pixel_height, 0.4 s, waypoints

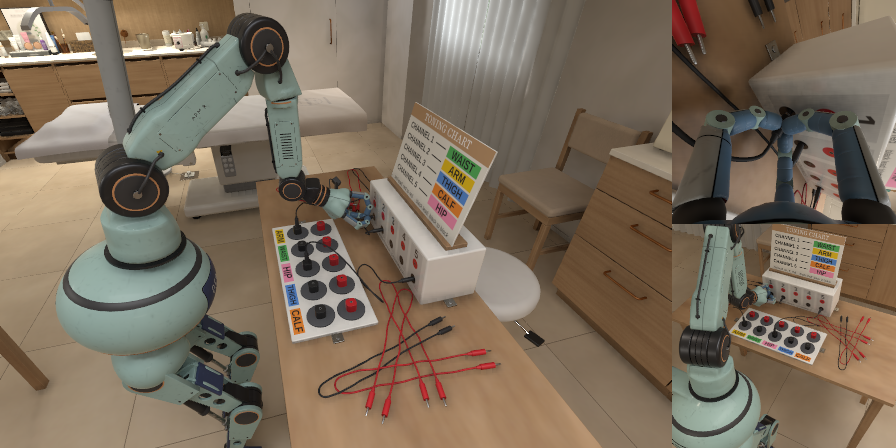R 86 567 848, 85 51 11, 44 -60 -67, 5, tips 0 -11 132, 5 3 128, -12 8 132. Base. Camera 612, -1 57 82, 100 2 0

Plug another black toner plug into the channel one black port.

R369215044500500500515t500493500i510506505m497501501 B500500500
